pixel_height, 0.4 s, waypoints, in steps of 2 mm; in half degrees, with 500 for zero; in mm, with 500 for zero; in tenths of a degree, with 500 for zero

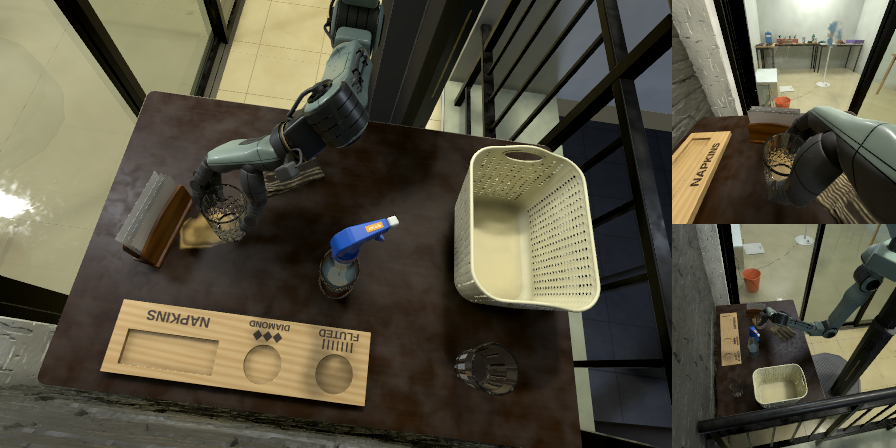R -152 590 243, -26 82 -51, -89 0 46, 60, tips 19 18 148, 28 97 150, 5 97 150, -16 92 145. Base. Camera 1401, 6 93 36, 100 -6 0

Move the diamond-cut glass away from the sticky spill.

R268206413500485500484t501514498i500491499m500495498r500500500 B500500500
